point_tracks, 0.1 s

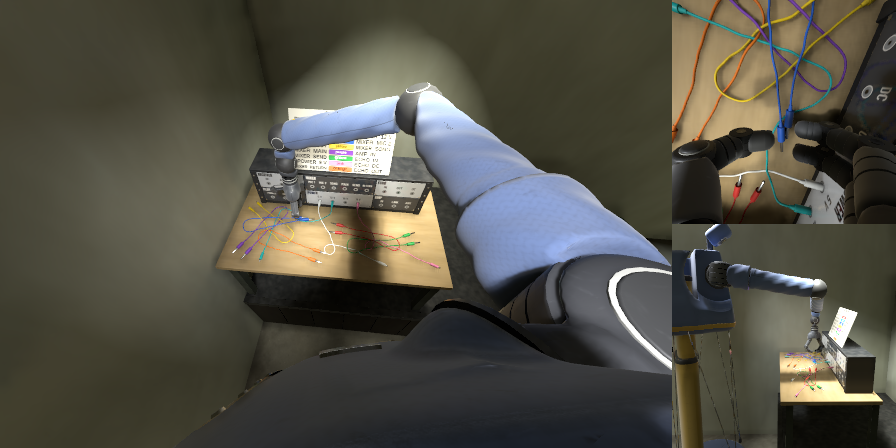R -178 -64 1023, 1 60 80, -12 -79 60, 21, tips 0 -23 158, 15 21 160, -15 21 160. Head -19 53. Camera 863, 1 -60 -80
0: (291.8, 190.0, 0.927)
1: (296.0, 212.4, 1.011)
2: (295.9, 205.5, 1.035)
3: (0.000, -0.023, 0.158)
4: (0.015, 0.021, 0.160)
5: (-0.015, 0.021, 0.160)
head: (-0.330, 0.925)

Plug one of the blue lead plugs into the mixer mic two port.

0: (291.8, 190.0, 0.927)
1: (296.1, 212.4, 1.010)
2: (295.9, 205.4, 1.035)
3: (0.000, -0.022, 0.158)
5: (-0.015, 0.022, 0.160)
head: (-0.328, 0.923)
